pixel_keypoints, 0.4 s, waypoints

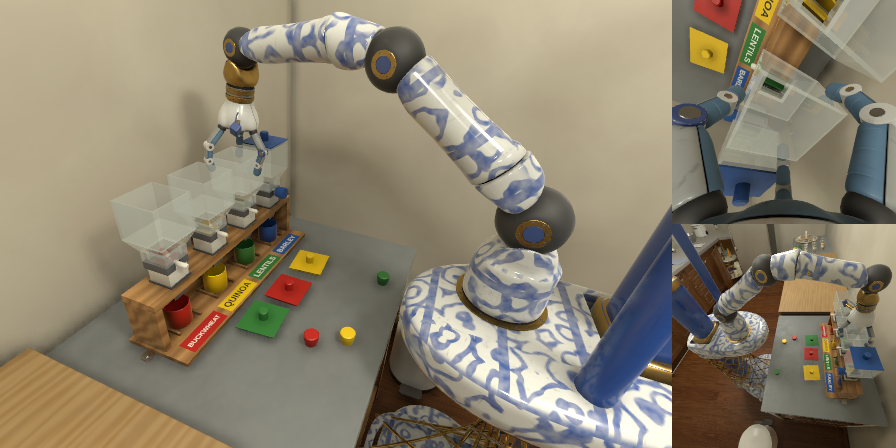R -238 -147 819, -21 81 54, -91 -36 19, 100, tips 0 -56 147, 52 29 147, -52 28 147. Base. Camera 609, 7 -86 -51

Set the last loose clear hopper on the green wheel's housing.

R403316483425406482376379486t500492500i504504500m496504500 B500500500
